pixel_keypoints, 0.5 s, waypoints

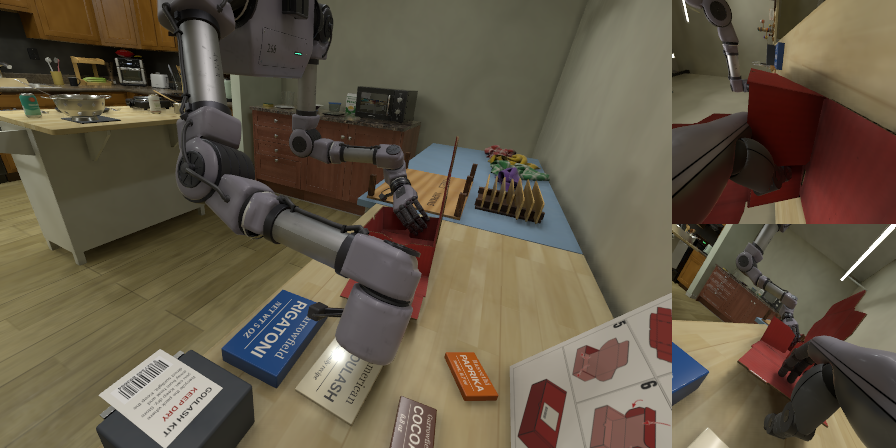R 78 154 566, 8 62 78, 32 -76 57, 52, tips 15 13 125, 23 80 125, 5 80 125, -14 81 121, -35 81 110. L 241 16 899, 54 83 -11, 46 -18 87, 0, tips 13 -44 123, 21 -57 126, 5 -55 125, -11 -52 123, -29 -52 110. Base. Camera 1241, 7 -90 -44

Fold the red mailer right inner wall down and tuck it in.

R547547559541622549549574547t500499500i500500500m500500500r500499500l500501500 L556459500580508506578511498t505474487i498519492m500508497r501507497l500503499 B500500500
